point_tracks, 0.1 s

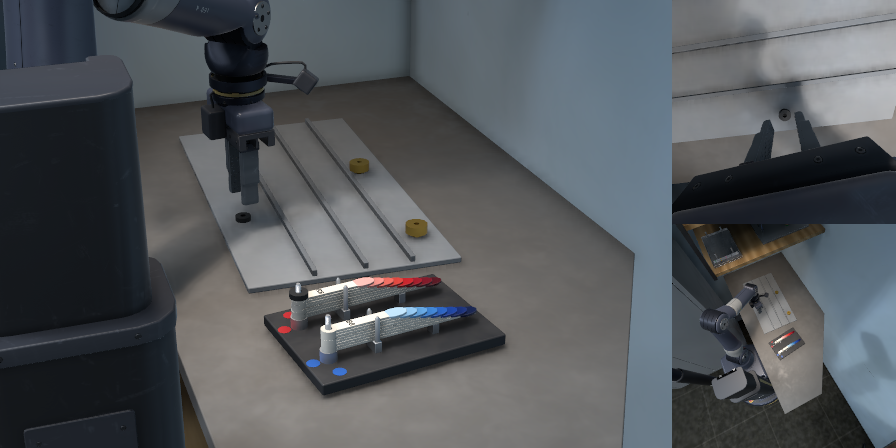R -117 -45 1415, 1 90 43, 43 38 -82, 33. Base. Camera 1402, -1 -90 -43
0: (237.9, 97.1, 1.363)
1: (234.9, 180.0, 1.436)
2: (250.2, 195.0, 1.393)
base: (0.000, 0.000, 0.000)

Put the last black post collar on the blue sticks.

0: (237.9, 98.8, 1.364)
1: (234.7, 181.5, 1.437)
2: (250.1, 196.6, 1.394)
